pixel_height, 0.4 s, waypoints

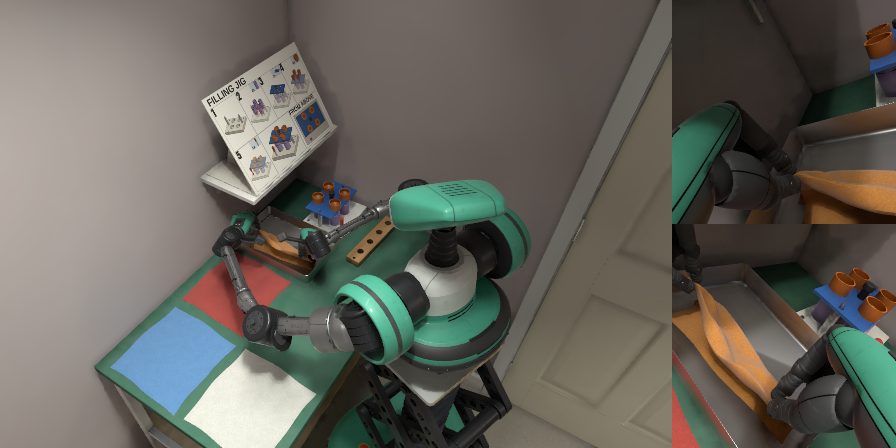R -99 1184 1074, -26 96 11, 4 -10 99, 0, tips 14 39 126, 16 52 126, 6 45 63, -10 43 56, -22 42 51. L -251 1183 1176, 23 86 45, -6 48 -88, 0, tips 14 -38 126, 16 -54 126, 6 -45 63, -10 -43 56, -22 -42 50. Base. Camera 1273, 1 70 71, 100 -1 0

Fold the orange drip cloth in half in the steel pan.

R295253103504495497500t502515495i502487496m500500500r500500500l500500500 L250230105503493505500t501485494i502514495m500500500r500500500l501500501 B500500500
